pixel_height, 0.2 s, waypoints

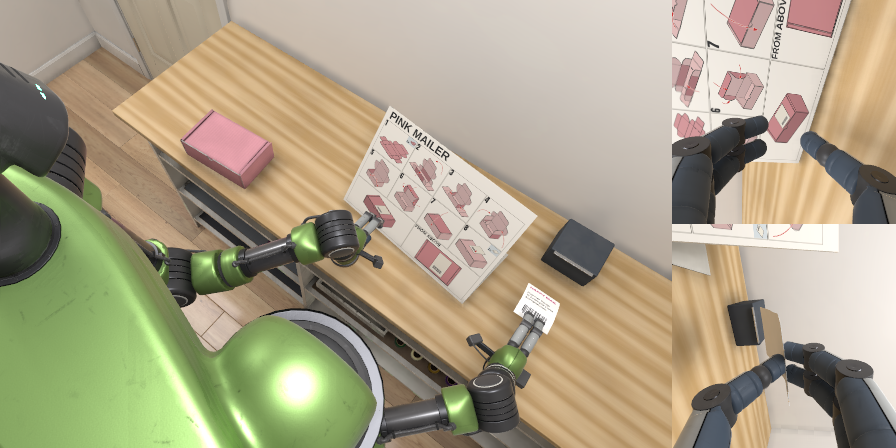R 395 929 267, 62 14 77, 9 -99 10, 0, tips 0 -5 144, 12 6 146, -12 6 147. L 81 975 498, 47 62 63, -37 79 -49, 28, tips 0 23 146, 12 -22 146, -12 -22 146. Base. Camera 1117, 0 88 47, 100 0 0

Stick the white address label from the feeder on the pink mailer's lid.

R530321187t500522487i500481490m500479489 L370230141500500500499t500500499i500500500m500500500 B483516502
